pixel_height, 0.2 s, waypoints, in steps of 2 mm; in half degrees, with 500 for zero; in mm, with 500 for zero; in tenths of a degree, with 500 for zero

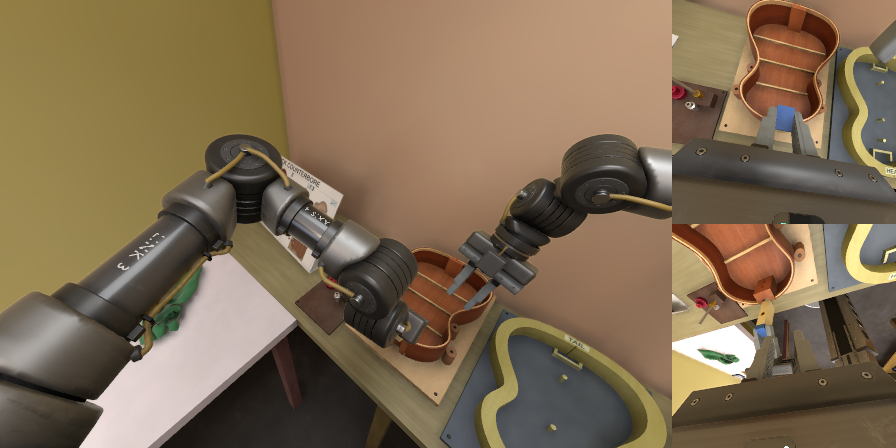R 243 417 296, -42 90 -15, 59 14 -80, 28. L 150 498 309, 44 77 47, 73 0 -69, 21. Base. Camera 1540, 0 63 78, 100 0 0

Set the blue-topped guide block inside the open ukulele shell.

R461295561 L403313520500500500480 B500500500
